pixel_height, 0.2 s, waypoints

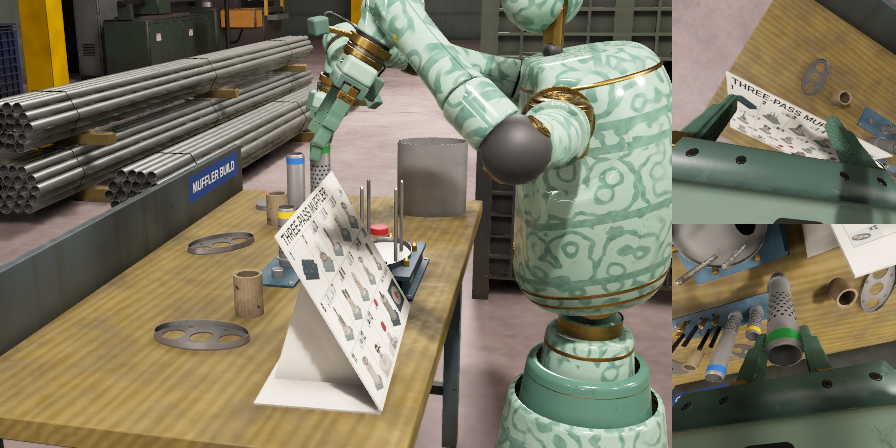R -36 320 1625, -25 96 7, -27 0 -96, 39. L -27 214 1250, -52 85 -4, -8 0 100, 110. Base. Camera 602, 0 28 96, 100 1 0

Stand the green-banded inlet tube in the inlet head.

R342150288500499499494 L318130389501501500500 B500500500
